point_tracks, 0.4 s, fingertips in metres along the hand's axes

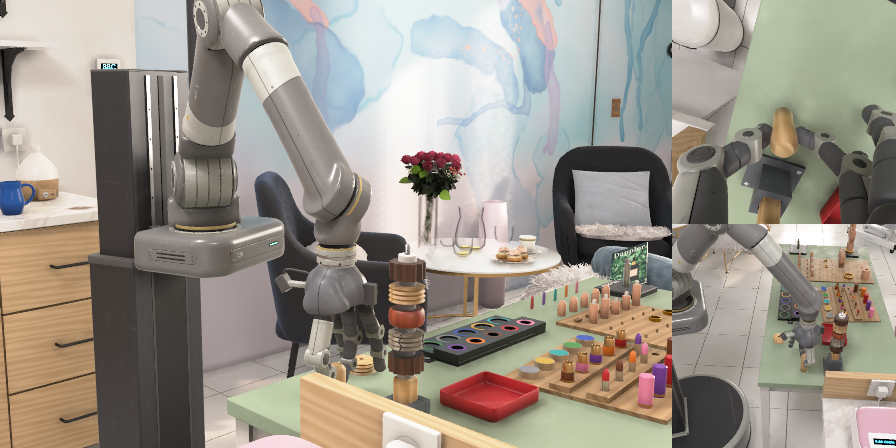R 0 232 1210, 0 99 17, 47 -15 87, 21, tips 0 -23 174, 30 95 177, 0 21 176, -30 94 176. Base. Camera 501, 0 -99 -17
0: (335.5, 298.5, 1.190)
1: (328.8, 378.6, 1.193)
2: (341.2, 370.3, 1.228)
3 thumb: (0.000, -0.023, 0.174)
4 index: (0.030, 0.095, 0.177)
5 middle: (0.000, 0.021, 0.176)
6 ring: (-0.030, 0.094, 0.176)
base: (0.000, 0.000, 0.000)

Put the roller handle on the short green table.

0: (335.4, 299.1, 1.191)
1: (329.5, 378.5, 1.195)
2: (340.5, 371.4, 1.226)
3 thumb: (0.000, -0.024, 0.174)
4 index: (0.030, 0.094, 0.177)
6 ring: (-0.030, 0.095, 0.176)
